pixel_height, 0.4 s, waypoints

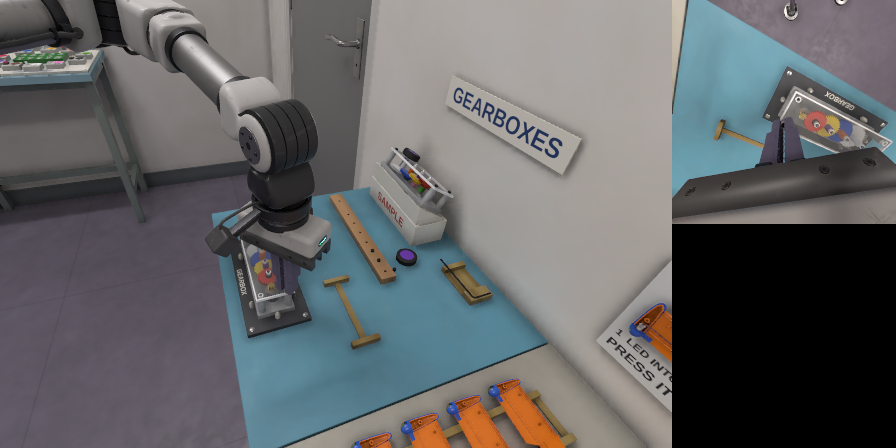R -51 378 330, 0 100 0, -88 0 48, 5. Base. Camera 444, 3 63 78, 100 -5 0

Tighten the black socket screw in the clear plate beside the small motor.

R286282065500607500496
